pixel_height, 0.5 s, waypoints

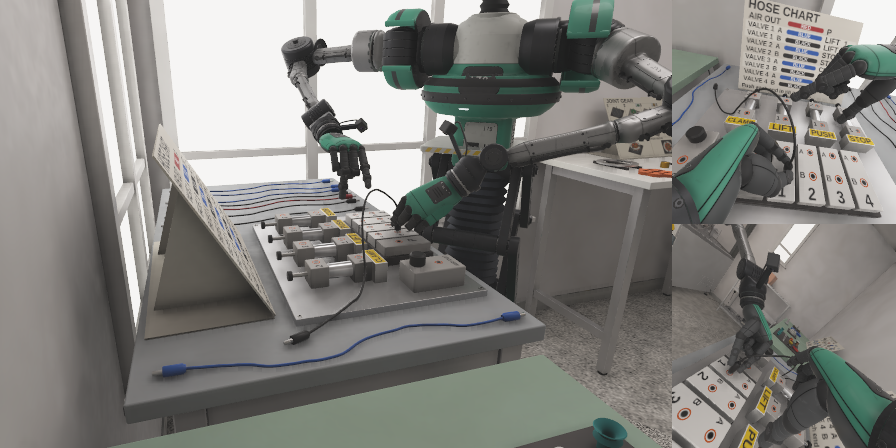R 39 227 925, 12 91 -40, 42 -41 -81, 72, tips 15 -12 123, 15 105 124, 6 44 75, -10 40 66, -21 39 60. L 134 288 901, -36 72 60, 79 -12 60, 0, tips 12 -37 124, 16 -59 127, 6 -45 63, -10 -43 56, -22 -42 51. Base. Camera 365, 0 31 95, 100 0 0

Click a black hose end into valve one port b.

R353188138t500500500i500500501m500500500r500500500l500500500 L399223069500500499500t505468485i506532484m500500500r500501500l500500500
